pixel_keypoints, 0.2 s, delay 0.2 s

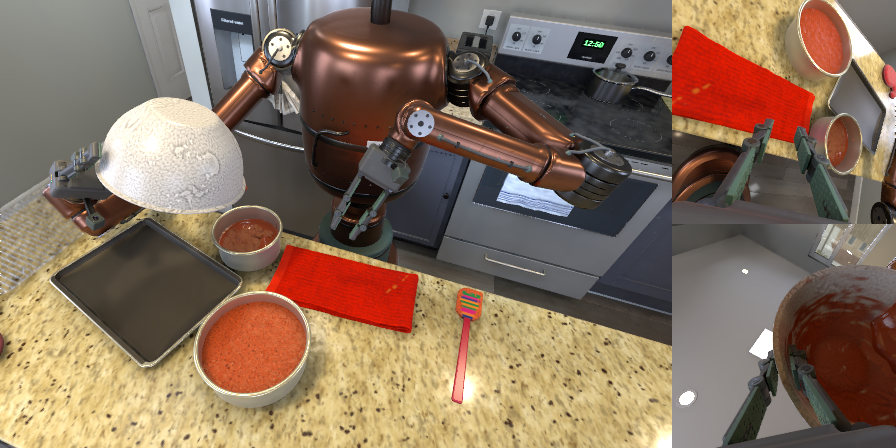R -378 -113 602, 70 -20 -68, 70 1 72, 18. L 25 2 827, -50 80 34, -86 -49 -14, 37. Camera 712, 4 -72 -70

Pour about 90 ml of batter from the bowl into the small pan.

R256434513255403508269402485 L538433500
